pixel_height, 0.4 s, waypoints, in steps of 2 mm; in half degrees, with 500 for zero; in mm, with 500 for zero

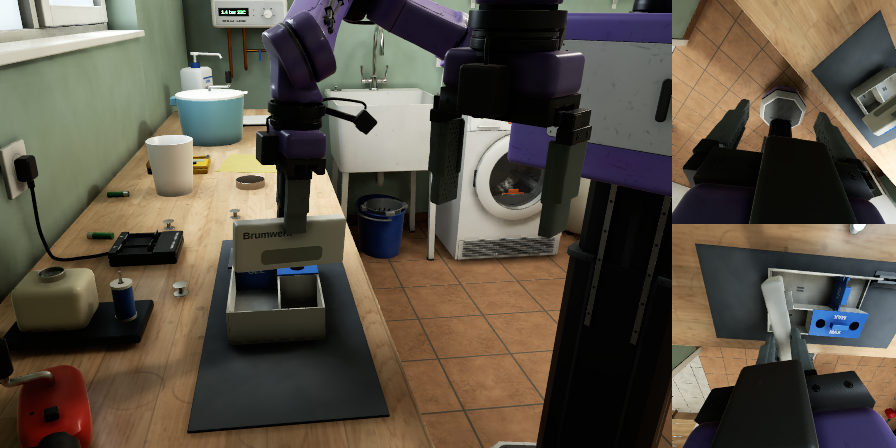R -57 253 658, -7 100 -2, -37 -1 93, 21. L 135 150 432, 0 100 0, -68 0 74, 94. Camera 1279, 0 37 93, 100 0 0

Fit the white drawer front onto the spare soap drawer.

R275258497499530502479 L494201565
